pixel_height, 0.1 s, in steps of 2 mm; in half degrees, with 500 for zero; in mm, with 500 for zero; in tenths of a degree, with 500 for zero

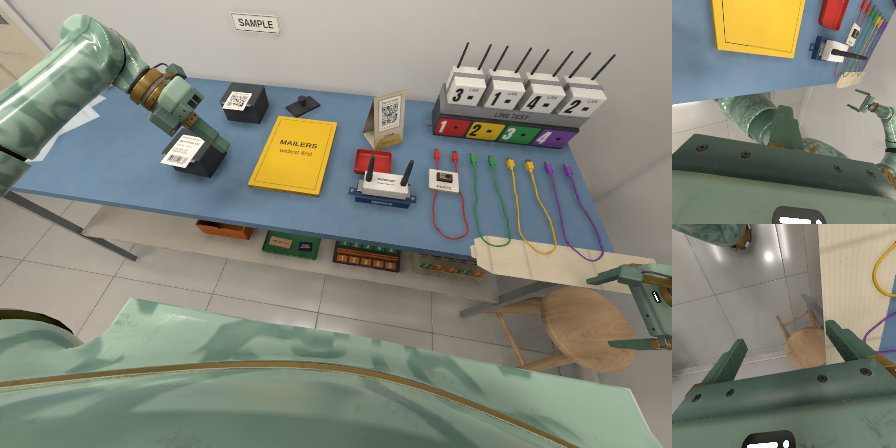R 542 503 85, 0 100 1, 15 -1 99, 110. L -238 359 392, 62 77 -15, 74 -64 -18, 0. Base. Camera 1365, 0 87 49, 100 0 0

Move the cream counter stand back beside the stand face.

R607310431500500500500 L222144503500500500500 B486524500
